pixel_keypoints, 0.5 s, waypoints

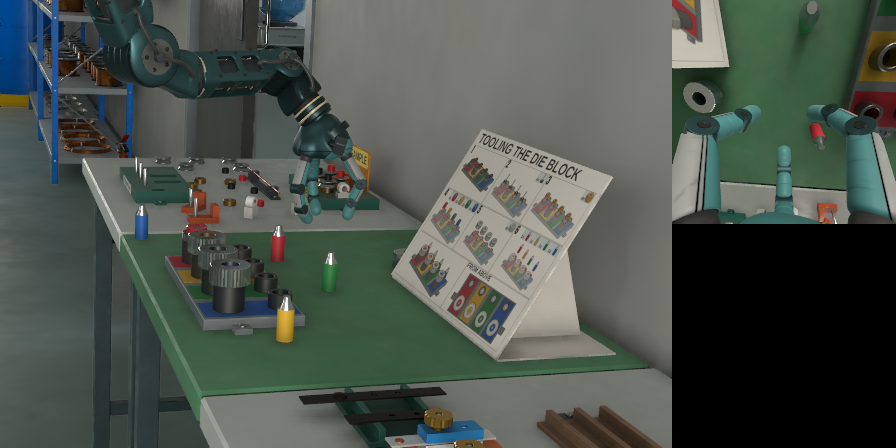R -21 -22 1811, 1 98 20, -98 -3 19, 62, tips 0 -40 152, 34 20 152, -34 19 152. Base. Camera 1296, 6 -97 -23

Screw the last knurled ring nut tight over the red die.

R488375501515483501464480501t500500500i500499500m500500500 B602500500
